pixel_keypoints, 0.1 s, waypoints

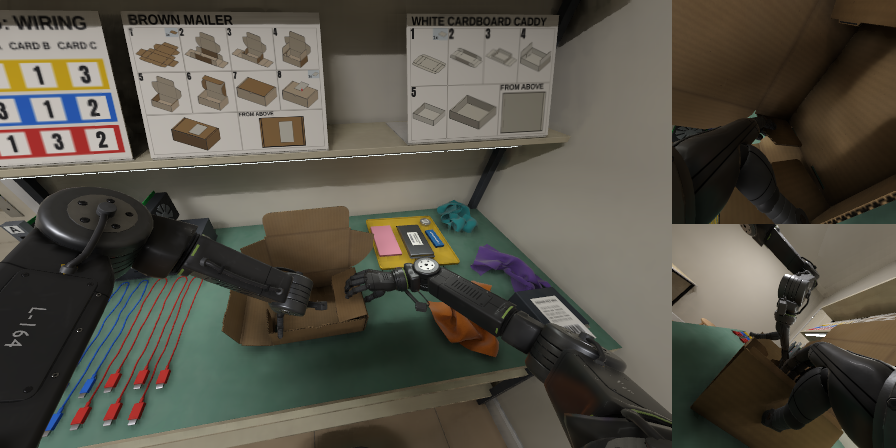R 57 206 628, -66 60 44, -74 -46 -49, 48, tips 12 9 105, 18 69 106, 3 69 105, -11 70 102, -23 71 92. L -158 239 595, -31 85 42, 32 51 -80, 81, tips 13 30 90, 20 -108 92, 3 -109 92, -11 -110 89, -25 -104 72. Base. Head -8 40. Camera 629, 0 -76 -65

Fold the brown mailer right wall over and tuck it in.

R540576497525615507508609526t501501499i500500500r500500500l500501500 L449582505442658502437612502t503498501i478507499m520503499r500500500l500499499 B500500500
